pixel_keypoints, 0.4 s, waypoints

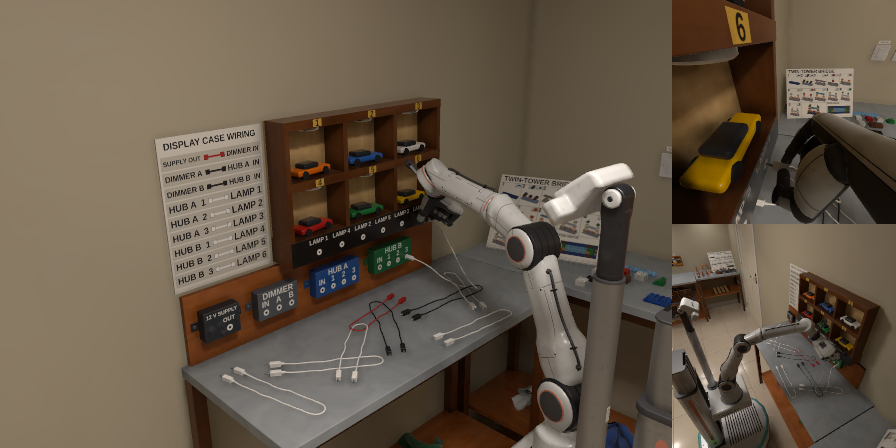R 300 -5 1953, -31 67 67, 80 -20 56, 0, tips 24 52 154, 26 80 157, 9 64 89, -14 61 79, -31 59 72. Base. Camera 835, -4 -95 -31

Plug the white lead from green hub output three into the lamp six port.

R605459498588498498592496498t502507498i501492497m500500499r499501499l500501500 B500500500
